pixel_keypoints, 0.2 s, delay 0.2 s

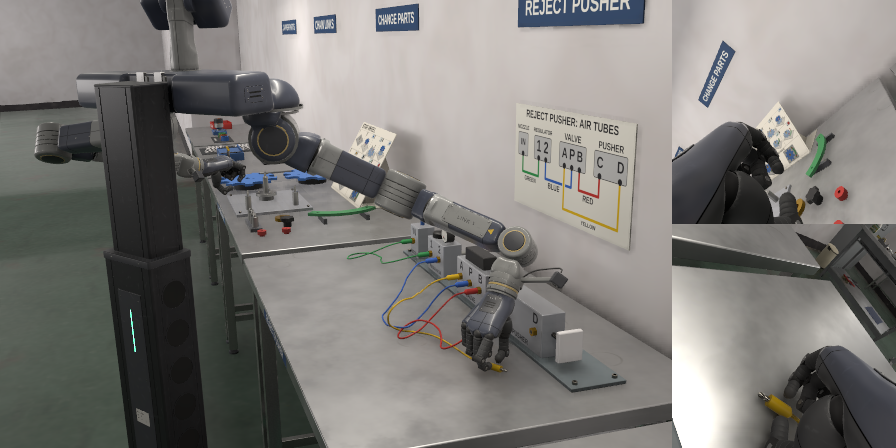R 295 271 1394, 4 96 26, -68 22 -70, 10, tips 18 29 106, 18 65 107, 6 44 74, -10 41 67, -21 39 60. L -298 -114 2216, 42 63 65, -69 69 -22, 11, tips 17 -29 106, 17 -65 107, 6 -43 74, -10 -40 66, -22 -39 60. Base. Camera 631, -4 -97 -25

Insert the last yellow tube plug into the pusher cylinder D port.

R654632502657716502649724502t500500500i500500500m501500500r500500500l500500500 L379401500397447500404437500t500500500i500500500m500501500r500500500l500500500 B500500500
